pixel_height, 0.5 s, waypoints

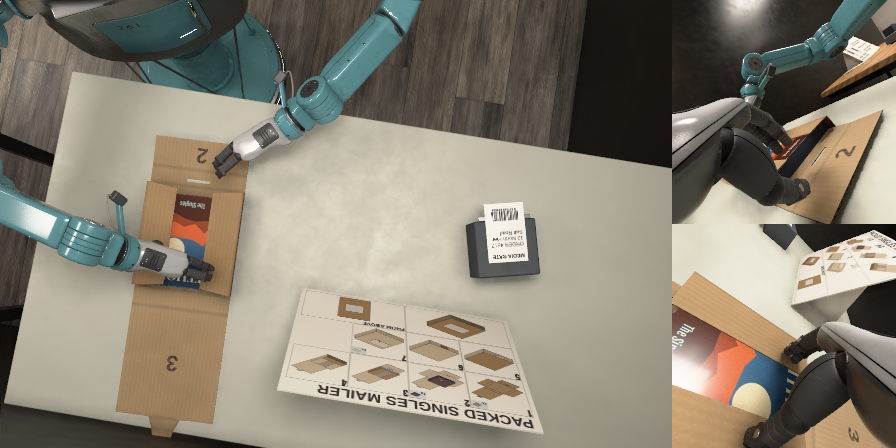R -306 1113 15, 2 100 -1, 93 -2 -38, 96, tips 17 -8 122, 21 106 124, 5 105 126. L -209 1105 211, -55 79 -26, 60 59 54, 45, tips 15 -17 124, 21 -77 125, 4 -77 125. Base. Camera 1160, 0 100 8, 100 0 0

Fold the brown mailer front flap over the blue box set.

R181259044500500501499t499500500i500499500m499502499 L240202055485522494499t500500500i500500500m500501500 B500500500
